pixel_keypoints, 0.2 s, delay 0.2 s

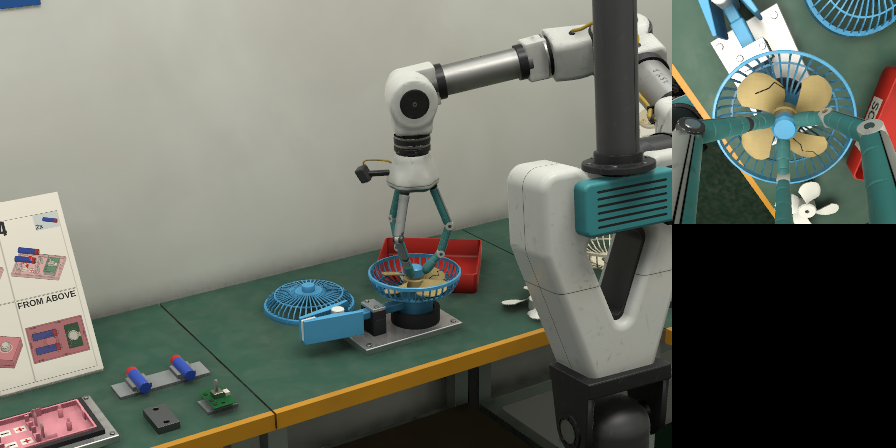R 132 73 1885, 4 94 34, 46 -32 83, 21, tips 0 -17 198, 15 9 199, -15 8 199. Camera 1624, -4 -94 -34

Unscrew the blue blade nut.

R576463500582567504572560496t500511496i485490494m516493494
